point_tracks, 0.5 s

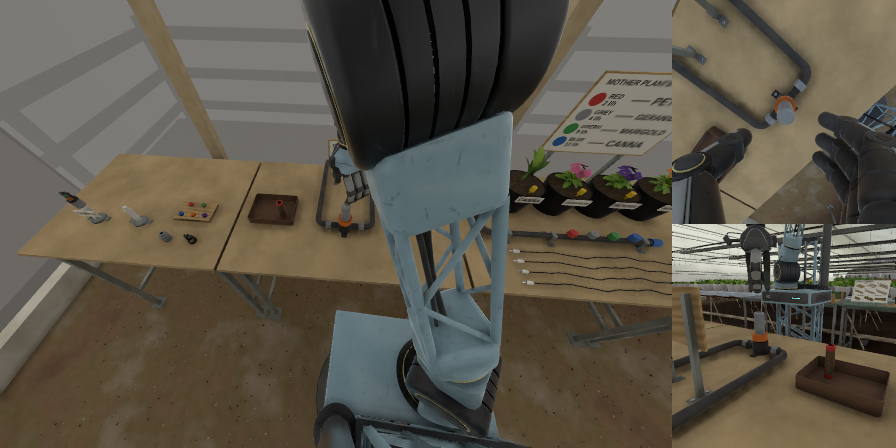R 36 -129 795, 0 59 81, 54 68 -50, 85, tips 0 -55 176, 30 53 178, 0 53 178, -30 53 178. Camera 816, 0 -59 -81
0: (346.6, 158.9, 0.698)
1: (337.2, 178.0, 0.821)
2: (353.8, 195.8, 0.768)
3: (0.000, -0.055, 0.176)
4: (0.030, 0.053, 0.178)
5: (0.000, 0.053, 0.178)
6: (-0.030, 0.053, 0.178)

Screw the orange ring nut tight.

done
